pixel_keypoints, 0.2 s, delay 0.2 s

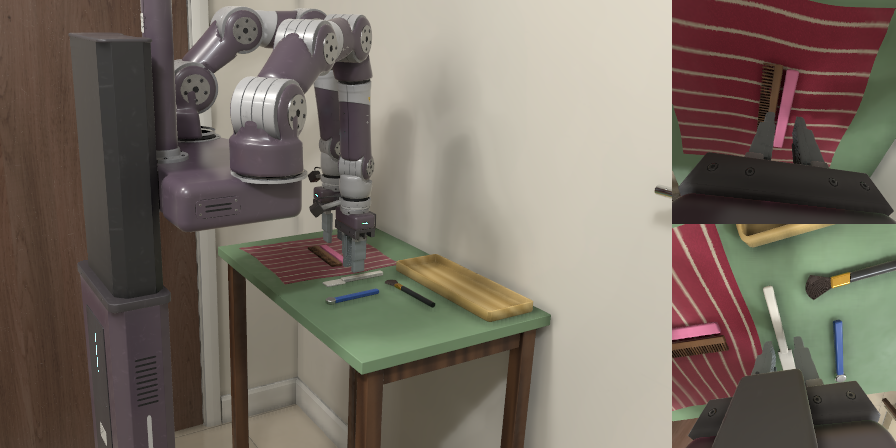R 39 88 1622, -2 95 30, 46 27 -84, 28. L -3 29 1778, -1 95 30, 90 -12 41, 27. Base. Camera 597, 2 -96 -29

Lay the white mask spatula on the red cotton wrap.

R518480500 L491413531499481530482485530 B500500500
